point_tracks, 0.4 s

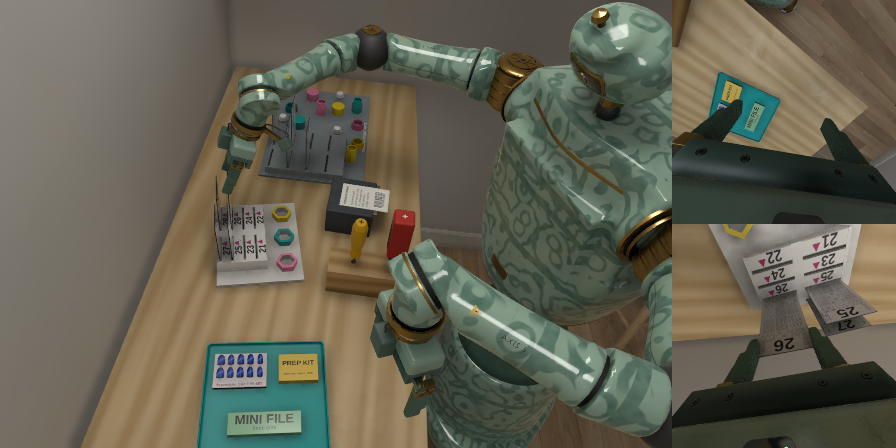R -234 -102 1149, -41 70 59, 16 69 -71, 68. L 84 204 748, -8 68 73, 30 71 -63, 110. Base. Camera 955, 8 -68 -73
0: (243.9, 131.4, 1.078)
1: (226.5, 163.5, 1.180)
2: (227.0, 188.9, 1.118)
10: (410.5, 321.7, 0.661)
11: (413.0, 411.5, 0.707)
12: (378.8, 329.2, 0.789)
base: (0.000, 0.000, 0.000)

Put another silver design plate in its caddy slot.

0: (244.3, 133.6, 1.080)
1: (226.9, 166.3, 1.179)
2: (227.4, 189.2, 1.125)
10: (410.6, 321.7, 0.661)
11: (413.1, 411.5, 0.707)
12: (378.8, 329.2, 0.789)
